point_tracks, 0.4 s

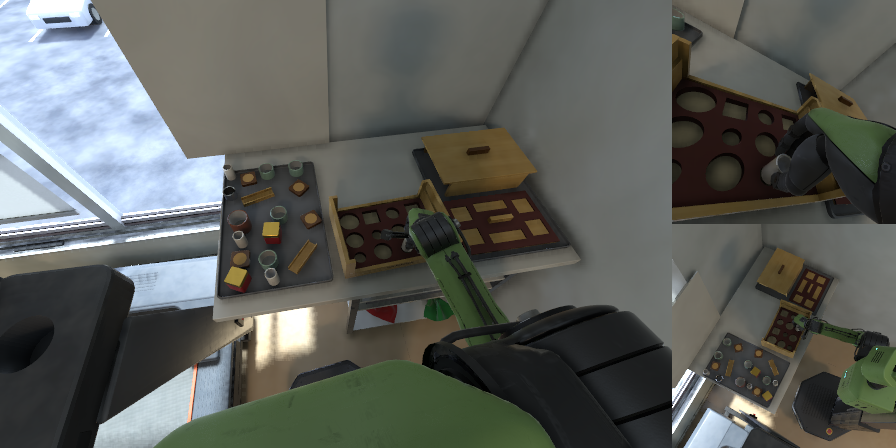R 192 39 719, 2 55 84, 26 -81 53, 22, tips 15 28 124, 24 64 125, 7 66 125, -10 43 56. Base. Camera 700, 0 -54 -84
0: (419.8, 210.9, 0.619)
1: (407.8, 244.8, 0.708)
2: (409.7, 231.2, 0.731)
3: (0.015, 0.028, 0.124)
4: (0.024, 0.064, 0.125)
5: (0.007, 0.066, 0.125)
6: (-0.010, 0.043, 0.056)
base: (0.000, 0.000, 0.000)

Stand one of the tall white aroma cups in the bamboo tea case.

0: (417.9, 214.2, 0.631)
1: (407.1, 244.7, 0.724)
2: (408.1, 236.0, 0.738)
3: (0.016, 0.037, 0.122)
4: (0.023, 0.060, 0.124)
5: (0.007, 0.062, 0.124)
6: (-0.010, 0.042, 0.056)
